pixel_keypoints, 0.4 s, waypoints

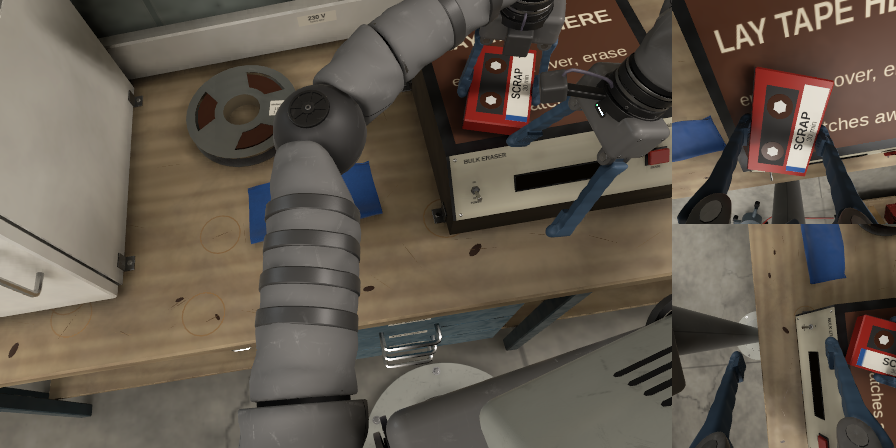R 266 -55 622, -23 47 85, -19 -88 43, 124. L 260 -214 754, 11 41 90, 97 17 -20, 96. Camera 781, -11 -41 -90

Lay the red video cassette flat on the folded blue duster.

R766347500 L686179451703281459631270457
